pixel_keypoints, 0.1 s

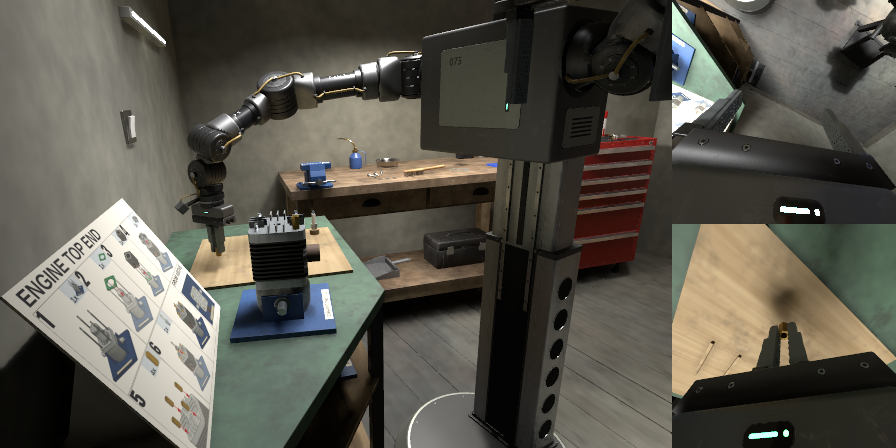R -322 65 1079, 4 95 30, -89 -10 45, 12. L 209 -116 338, 4 95 30, 51 23 -83, 110. Base. Camera 425, -4 -95 -30

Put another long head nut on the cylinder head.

R379453465388520470382519463 L764098499 B500500500
